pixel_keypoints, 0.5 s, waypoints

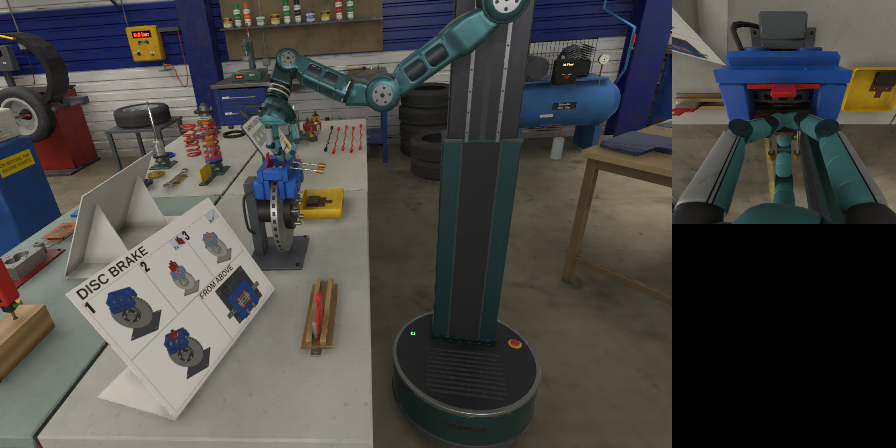R -150 -192 1157, 7 89 45, 55 -41 73, 0, tips 0 -6 152, 6 3 151, -11 6 152. Base. Camera 656, -6 -89 -45

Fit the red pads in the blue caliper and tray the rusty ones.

R439309483440378478448373490t500520486i475486479m527485480
